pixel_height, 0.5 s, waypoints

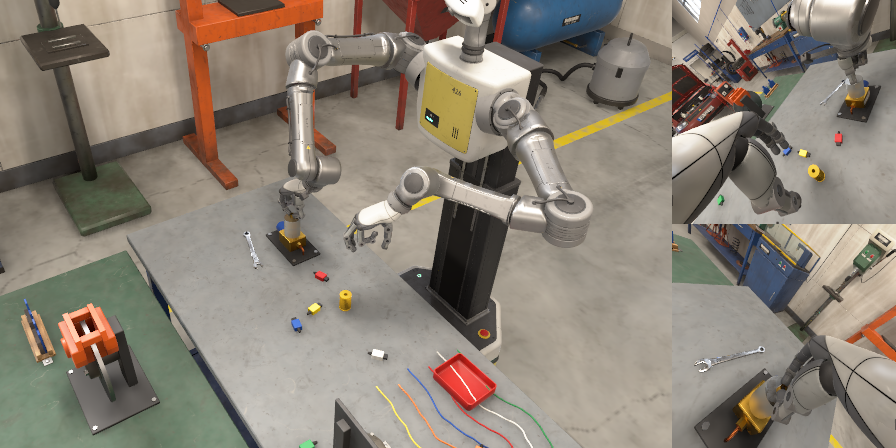R -98 1178 1482, 0 100 0, -79 0 62, 0, tips 18 40 122, 19 63 123, 7 49 67, -11 46 60. L 116 1065 1226, 0 100 0, 100 0 8, 65, tips 12 -10 134, 26 -91 135, 6 -91 135, -11 -43 72. Base. Camera 1299, 2 63 77, 100 -3 0

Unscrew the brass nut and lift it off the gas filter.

R290214121500376500500t504530485i506475483m500500501r500500500 L368243234t500500500i500500500m500500500r500499499 B500500500
